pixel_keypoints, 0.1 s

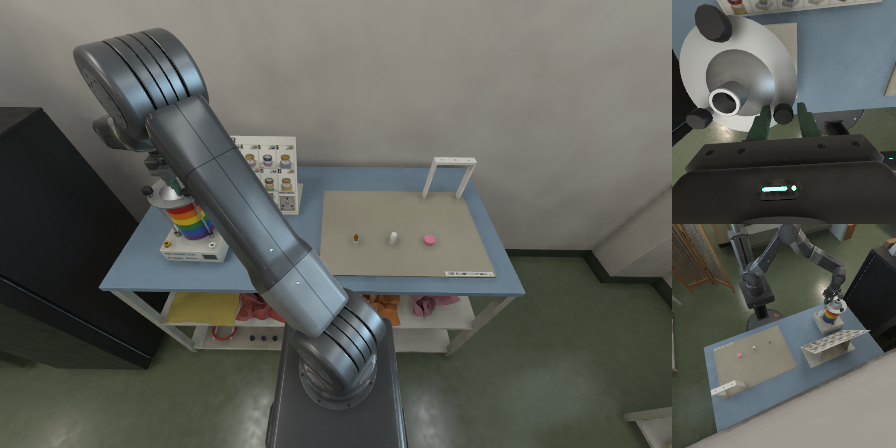R -431 -95 785, 0 65 76, 100 1 -1, 38. Base. Head 1 49. Camera 1571, 0 -65 -76

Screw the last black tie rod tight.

R332398500341455488361445511 E499500
